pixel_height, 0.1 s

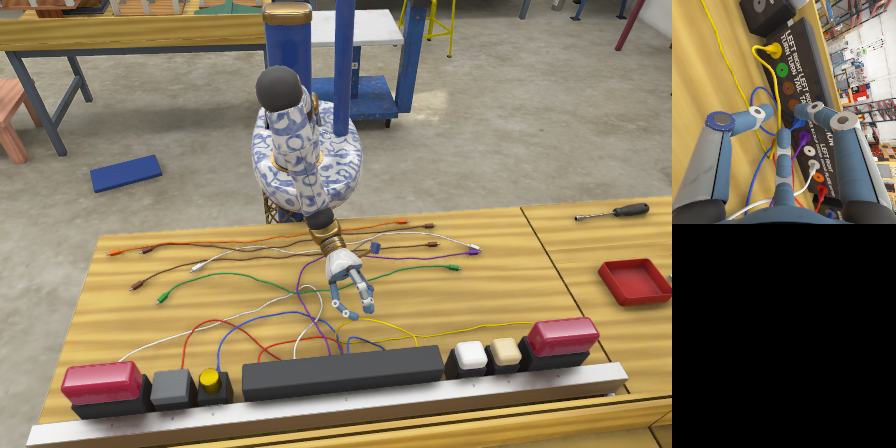R 83 873 581, 42 36 -83, -67 -49 -56, 29, tips 0 -22 146, 19 11 146, -20 11 147. Base. Camera 962, 2 72 70, 100 -2 0

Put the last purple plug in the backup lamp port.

R376297087496481498499t500500501i500500500m499500500 B500500500
